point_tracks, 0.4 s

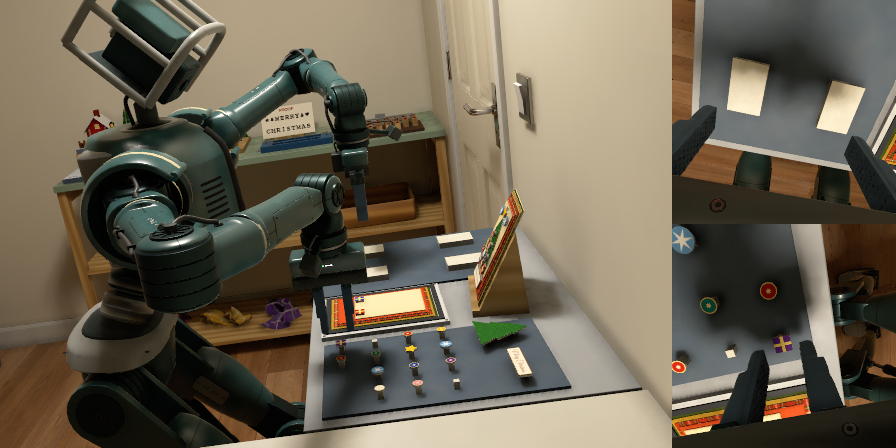R 2 153 1142, 14 94 32, -99 13 4, 28. L 51 -36 1466, 14 94 30, 0 30 -95, 110. Base. Camera 535, -15 -94 -30
0: (325.3, 250.0, 1.104)
1: (351.8, 320.5, 1.141)
2: (321.0, 324.4, 1.143)
10: (352.4, 145.4, 1.430)
11: (361.7, 214.3, 1.405)
12: (359.7, 196.0, 1.528)
base: (0.000, 0.000, 0.000)

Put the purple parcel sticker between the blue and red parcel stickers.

0: (328.0, 263.8, 1.109)
1: (354.2, 333.5, 1.147)
2: (323.6, 337.3, 1.149)
10: (352.5, 145.5, 1.430)
11: (361.7, 214.4, 1.404)
12: (359.8, 196.0, 1.528)
